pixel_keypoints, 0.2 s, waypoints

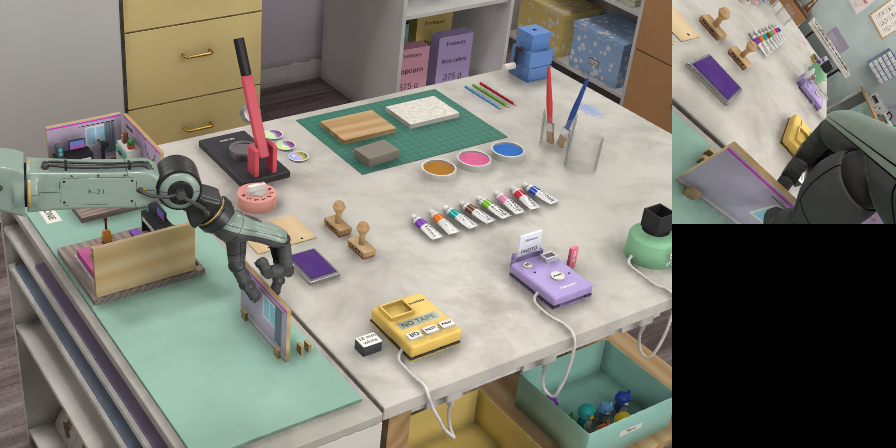R -121 111 1860, 13 93 34, 88 -26 39, 8, tips 20 37 148, 21 76 150, 8 53 90, -13 49 80. Camera 1951, 5 -85 -53

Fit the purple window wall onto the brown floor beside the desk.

R419498500423598501434593499t500507500i501492500m500499499r500500499
